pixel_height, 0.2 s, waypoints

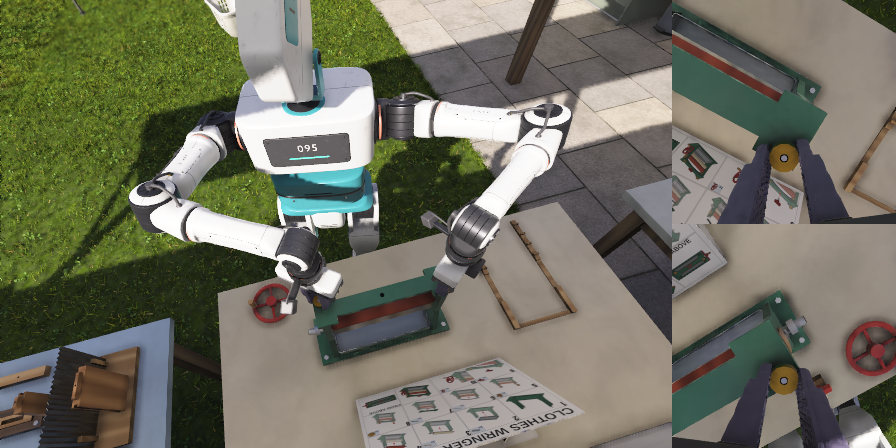R -110 744 268, 0 100 0, -90 0 43, 27. L 191 745 297, 0 100 0, 62 0 78, 28. Base. Camera 1017, -8 84 54, 100 9 0

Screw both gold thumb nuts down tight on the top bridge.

R318299272500502500515 L445284271500502500514 B500500500
